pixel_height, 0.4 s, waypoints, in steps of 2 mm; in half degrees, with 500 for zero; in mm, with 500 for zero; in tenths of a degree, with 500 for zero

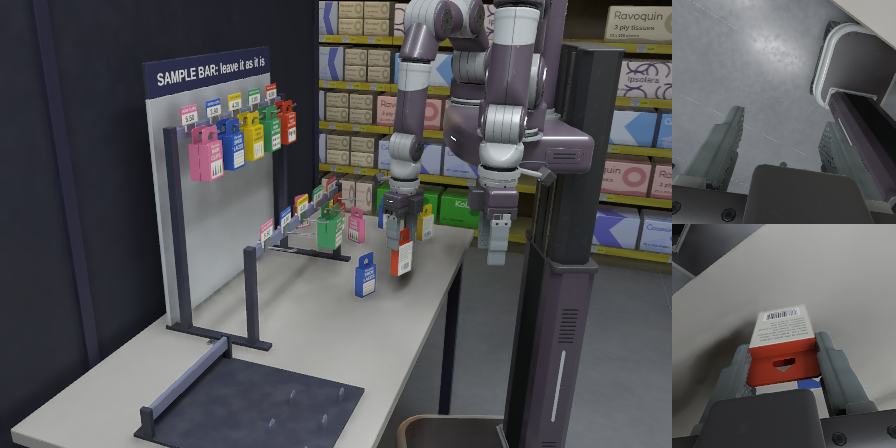R 157 525 1312, -1 100 -1, -68 -1 -73, 52. L 278 411 989, 0 100 0, 1 0 100, 66. Base. Camera 1480, 0 35 94, 100 -1 0

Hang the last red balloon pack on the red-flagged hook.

R391217503500576499497 L490249535500500500500 B500500500
